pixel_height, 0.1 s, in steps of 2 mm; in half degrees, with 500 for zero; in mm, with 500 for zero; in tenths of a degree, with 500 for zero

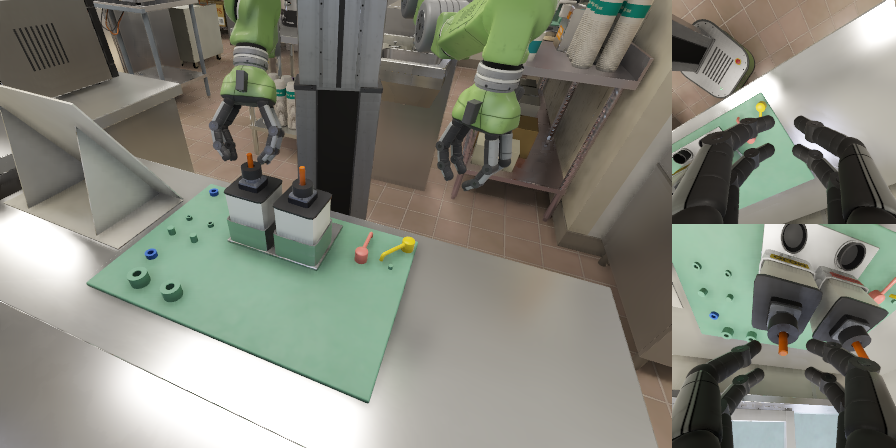R -152 311 562, -5 87 -49, 100 1 -10, 49, tips 18 -32 147, 18 33 147, -18 32 147, -18 -32 147. L 235 301 501, 0 100 0, 61 0 -79, 21, tips 18 18 147, 18 -18 146, -18 -18 147, -18 18 147. Base. Camera 1353, 3 64 77, 100 -4 0

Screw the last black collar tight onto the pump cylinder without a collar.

R247154521502494503499t500501500i500500500m500500500r500500500 L464174526500500500501i500500500m500500500r500500500 B500500500
